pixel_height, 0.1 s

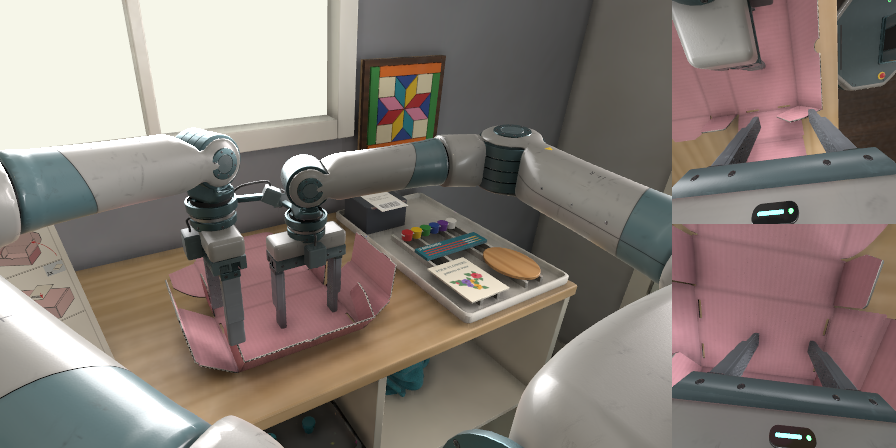R -45 520 658, 0 100 1, 88 0 47, 91. L -164 450 554, 1 100 -2, 47 -2 -88, 90. Base. Camera 534, 1 46 89, 100 -1 0

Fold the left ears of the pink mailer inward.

R307317000500500500501 L221308074502500501499 B500500500
